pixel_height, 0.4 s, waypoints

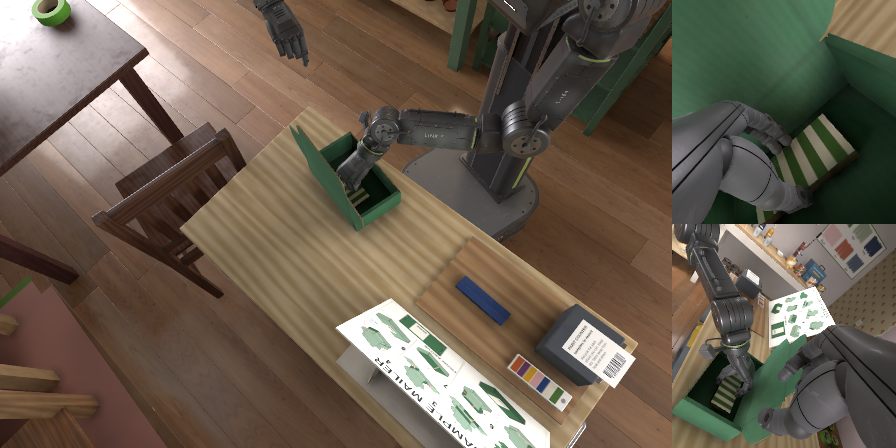R -162 772 720, 12 97 -21, 46 -24 -85, 19, tips 13 18 104, 13 61 106, 5 36 62, -8 34 56, -18 33 50. L -77 1041 548, -4 100 -2, 83 4 55, 44, tips 13 -14 106, 19 -72 107, 5 -70 105, -8 -34 53, -18 -34 47. Base. Camera 1071, -10 92 38, 99 11 0

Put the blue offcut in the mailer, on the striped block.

R300056299500500500500t500500500i500500499m500500500r500500500l501500499 L356175095493500509524t500516498i500492499m500491500r500500502l500501503 B500500500
